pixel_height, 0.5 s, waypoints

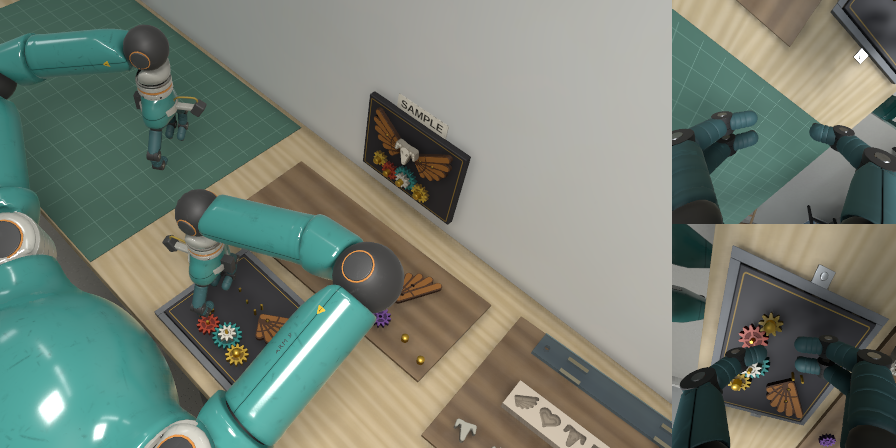R -173 1016 623, 1 100 0, 34 0 94, 28, tips 0 -27 137, 12 18 130, -12 18 131. L -277 906 871, 0 100 0, -17 0 -98, 52, tips 0 35 132, 12 -34 133, -12 -34 133. Base. Camera 1074, 3 79 61, 100 -4 0

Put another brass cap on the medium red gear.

R285307072500428500494t500507493i500500500m500500500 L169149169500500500499t500500500i500501499m500500500 B500500500
